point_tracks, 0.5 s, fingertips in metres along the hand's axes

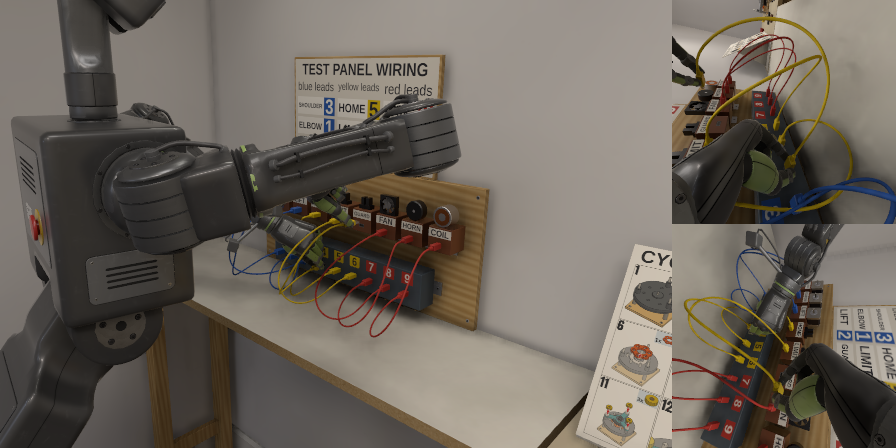R 18 -8 1110, 64 61 47, -41 -25 88, 5, tips 15 32 124, 16 59 125, 7 45 64, -10 43 56, -21 42 52. L -48 97 1295, 48 61 63, -72 -13 68, 4, tips 15 -34 124, 15 -60 126, 7 -45 63, -10 -43 56, -22 -42 51. Base. Camera 509, 1 -96 -27
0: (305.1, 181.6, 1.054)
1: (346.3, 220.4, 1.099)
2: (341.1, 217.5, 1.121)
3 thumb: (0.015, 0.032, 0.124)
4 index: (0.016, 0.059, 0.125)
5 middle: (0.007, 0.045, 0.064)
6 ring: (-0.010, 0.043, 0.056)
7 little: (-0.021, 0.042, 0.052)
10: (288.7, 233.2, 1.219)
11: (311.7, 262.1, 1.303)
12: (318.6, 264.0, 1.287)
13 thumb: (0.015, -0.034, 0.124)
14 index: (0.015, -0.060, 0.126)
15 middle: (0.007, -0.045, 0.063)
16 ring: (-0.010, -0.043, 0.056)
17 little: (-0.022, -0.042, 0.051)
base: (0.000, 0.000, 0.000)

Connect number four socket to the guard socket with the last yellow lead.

0: (304.9, 181.5, 1.054)
1: (345.6, 220.0, 1.101)
2: (341.4, 217.7, 1.119)
3 thumb: (0.016, 0.038, 0.123)
4 index: (0.017, 0.053, 0.123)
6 ring: (-0.010, 0.042, 0.057)
10: (290.2, 232.8, 1.223)
11: (313.7, 261.7, 1.305)
12: (319.5, 263.2, 1.292)
13 thumb: (0.015, -0.047, 0.120)
14 index: (0.018, -0.047, 0.121)
15 middle: (0.007, -0.045, 0.064)
16 ring: (-0.011, -0.043, 0.056)
